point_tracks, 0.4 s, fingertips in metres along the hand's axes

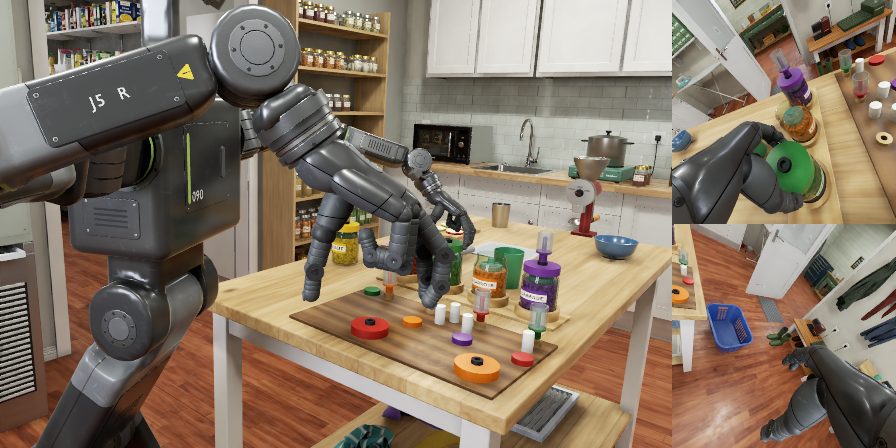R 31 59 498, -3 98 22, 100 3 1, 91, tips 15 -6 124, 24 100 125, 6 100 125, -10 41 66, -21 39 60. L 290 47 1428, -8 99 11, -94 -12 32, 73, tips 13 -4 124, 23 -92 126, 6 -92 125, -10 -43 56, -22 -42 50. Base. Camera 480, 3 -98 -21
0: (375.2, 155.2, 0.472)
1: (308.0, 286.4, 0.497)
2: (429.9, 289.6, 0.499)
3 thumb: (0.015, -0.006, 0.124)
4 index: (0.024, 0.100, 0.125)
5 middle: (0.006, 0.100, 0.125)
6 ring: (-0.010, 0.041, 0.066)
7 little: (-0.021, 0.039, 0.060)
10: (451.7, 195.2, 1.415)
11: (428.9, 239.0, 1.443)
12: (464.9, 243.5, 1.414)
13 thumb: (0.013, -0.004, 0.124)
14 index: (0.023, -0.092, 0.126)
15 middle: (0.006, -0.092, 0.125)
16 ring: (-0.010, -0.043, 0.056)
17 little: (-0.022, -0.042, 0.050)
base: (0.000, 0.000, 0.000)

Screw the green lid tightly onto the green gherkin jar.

0: (376.5, 156.2, 0.471)
1: (308.6, 287.6, 0.496)
2: (431.4, 290.9, 0.498)
3 thumb: (0.015, -0.006, 0.125)
10: (450.8, 197.4, 1.406)
11: (439.4, 239.3, 1.468)
12: (455.5, 246.6, 1.396)
13 thumb: (0.018, -0.037, 0.120)
14 index: (0.023, -0.075, 0.126)
15 middle: (0.006, -0.075, 0.123)
17 little: (-0.021, -0.041, 0.051)
base: (0.000, 0.000, -0.001)
